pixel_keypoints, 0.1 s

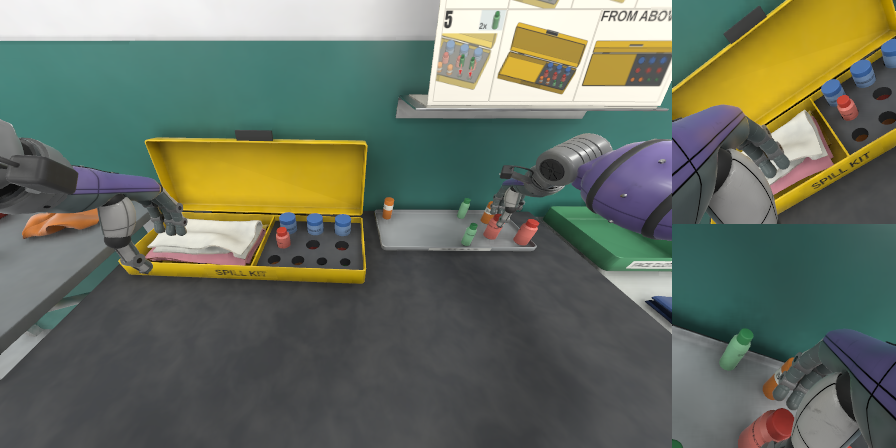R 426 -20 584, 0 78 62, 36 -58 73, 38, tips 15 20 125, 24 73 125, 7 73 125, -10 40 66. L -253 30 325, 0 79 62, -1 62 -79, 60, tips 15 -9 124, 21 -84 125, 4 -84 125, -13 -85 121. Base. Head 0 38. Camera 416, 0 -79 -62

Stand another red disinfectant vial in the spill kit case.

R685424499663495505659479494t500507500i500495500m500495500r500500500 L274413500306562494342502505t500500500i500500500m500500500r500500500
